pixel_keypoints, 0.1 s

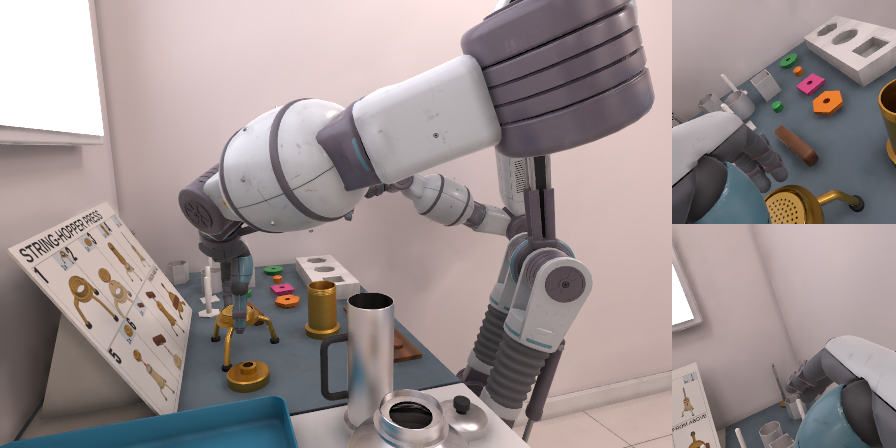R -26 -50 1120, -49 65 -58, -87 -36 33, 119, tips 21 -14 152, 30 130 154, 6 130 155. L -180 158 744, 2 98 19, 28 17 -94, 86, tips 21 -4 153, 30 -111 155, 5 -110 154. Base. Camera 1192, -1 -98 -19

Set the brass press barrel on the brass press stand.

R510434500t500500500i500500500m500500500 L393512493399621500397594487t500495500i499503500m500503500 B500500500
